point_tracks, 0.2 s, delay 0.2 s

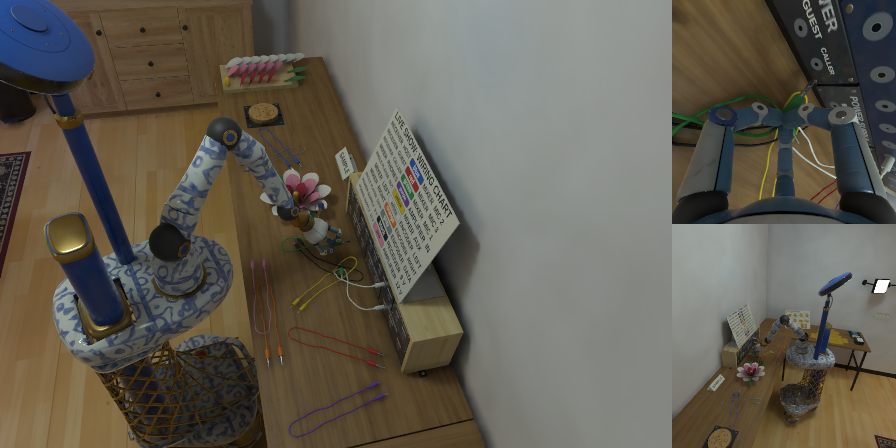R -7 72 1769, 57 47 67, 55 39 -74, 0, tips 0 -9 133, 6 3 130, -7 6 133. Base. Camera 1430, 5 -67 -74
0: (312.3, 227.8, 1.688)
1: (331.3, 242.5, 1.776)
2: (334.5, 244.9, 1.761)
3: (0.000, -0.009, 0.133)
4: (0.006, 0.003, 0.130)
5: (-0.007, 0.006, 0.133)
base: (0.000, 0.000, 0.000)

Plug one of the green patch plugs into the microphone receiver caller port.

0: (318.3, 233.2, 1.717)
1: (336.8, 247.2, 1.805)
2: (339.9, 249.6, 1.790)
3: (0.000, 0.001, 0.126)
4: (-0.003, -0.002, 0.123)
5: (0.007, -0.004, 0.121)
